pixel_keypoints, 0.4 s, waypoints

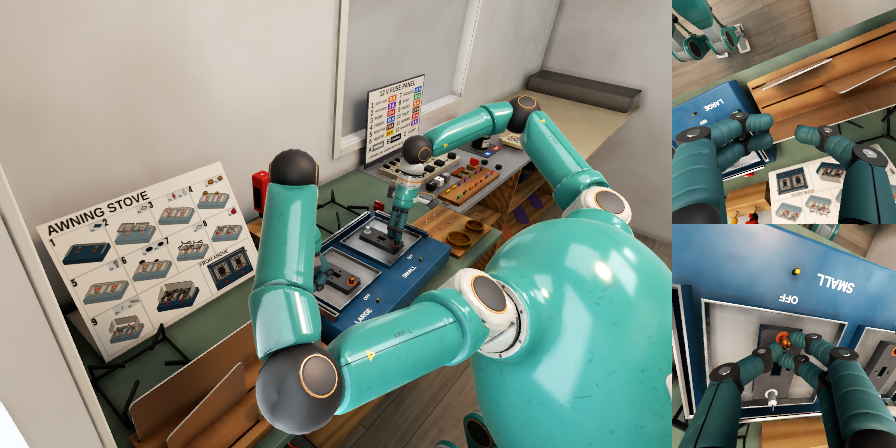R 157 34 1146, -16 91 39, -37 31 -88, 0, tips 0 -9 145, 12 13 148, -12 -1 143. L -72 122 767, -5 83 55, -90 20 -38, 20, tips 0 19 129, 12 -18 131, -12 -18 131. Base. Camera 752, 5 -83 -55

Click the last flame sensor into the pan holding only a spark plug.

R568454500560515506556521494t500492500i500507499m500513502 L458519500446607499470597501t500500500i500500500m500500500 B500500500
